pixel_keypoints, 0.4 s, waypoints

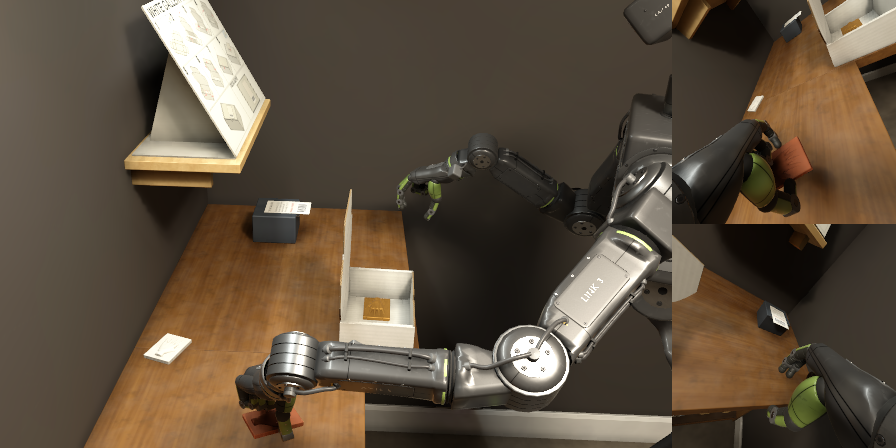R 190 -35 1684, -20 84 51, -84 -41 34, 50, tips 15 14 124, 24 79 125, 6 79 126, -10 41 66, -22 39 60. L -94 304 1087, -5 89 46, 44 43 -79, 32, tips 16 -15 109, 16 -79 110, 6 -45 64, -10 -43 57, -22 -41 51. Base. Camera 1593, 3 -91 -42

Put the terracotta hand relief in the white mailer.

R592411500590484500567469499t500500500i500500500m500500500r500500500l500500500 L521630541524732546508714530t501482496i503520493m500500500r500500500l500500501 B500500500
